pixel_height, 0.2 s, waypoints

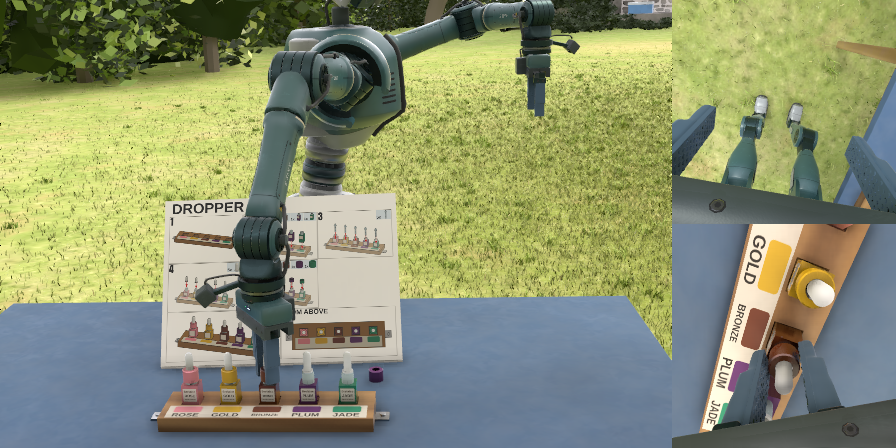R -128 542 1213, 0 100 -1, -46 0 89, 26. L 443 262 1974, 0 100 0, -8 0 -100, 110. Base. Camera 612, -1 25 97, 100 4 0

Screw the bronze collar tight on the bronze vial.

R266370070500486500488 L535107350 B500500500
